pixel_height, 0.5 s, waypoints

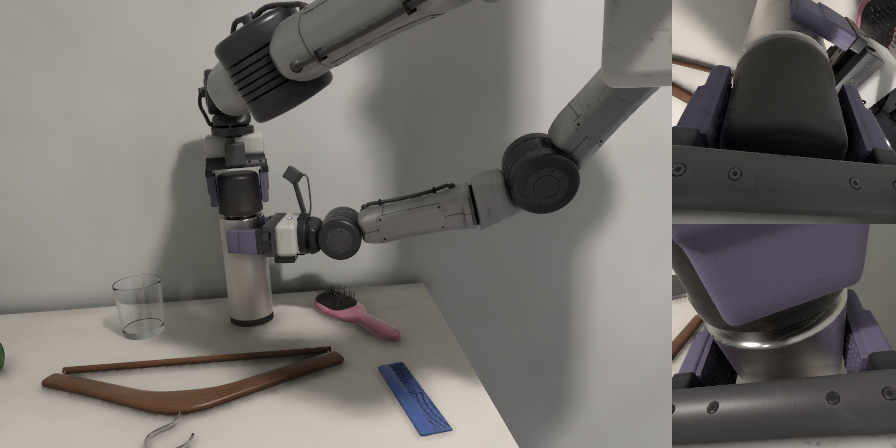R -177 250 964, -99 -1 13, 13 0 99, 73. L -174 181 964, 0 100 0, 98 0 18, 73. Camera 408, -1 24 97, 100 6 0

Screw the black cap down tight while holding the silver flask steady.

R241235156500500499488 L239195225500621500487
